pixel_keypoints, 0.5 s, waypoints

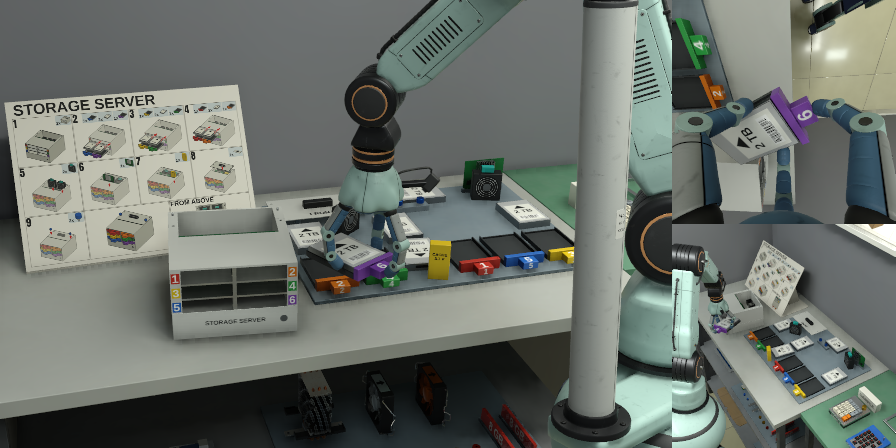R 48 50 1344, -2 90 44, -29 41 -86, 75, tips 0 -47 146, 38 21 146, -40 22 147. Base. Camera 763, 2 -90 -43

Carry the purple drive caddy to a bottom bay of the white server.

R483515448499611443464646459t500516497i483490496m519486495 B500500500
